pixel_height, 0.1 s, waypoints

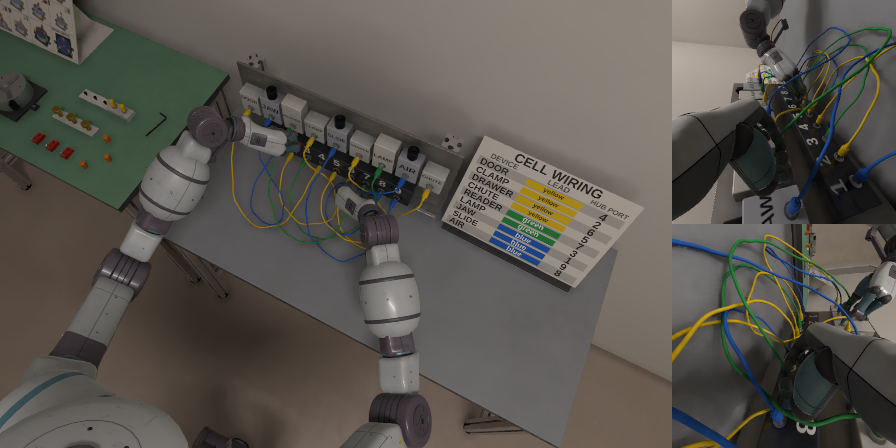R 70 1199 666, 35 61 71, -89 -3 46, 0, tips 24 44 133, 29 72 137, 9 54 81. L -139 1069 776, 37 62 70, -88 0 47, 0, tips 26 -46 131, 28 -69 133, 9 -54 80. Base. Camera 1279, 0 91 42, 100 0 0

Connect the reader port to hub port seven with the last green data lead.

R362188078499501499500t502516492i502483490m500501499 L289131210500500500500t500487494i502512494m500499499 B501500500
